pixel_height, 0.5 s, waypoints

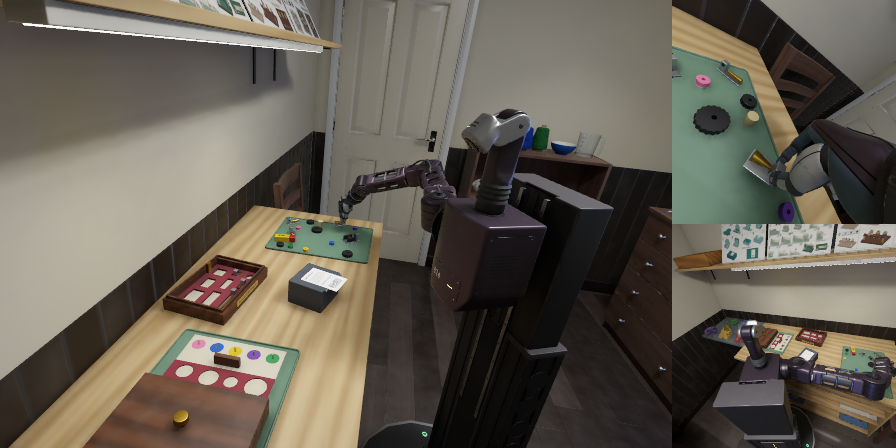R 82 616 1445, -1 100 0, -48 0 88, 2, tips 12 28 105, 13 49 106, 5 36 57, -9 34 51, -18 33 46. Base. Camera 669, 3 41 91, 100 -8 0

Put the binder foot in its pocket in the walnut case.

R324217086500480506498t501513496i502487495m500501496r500500497l500501498
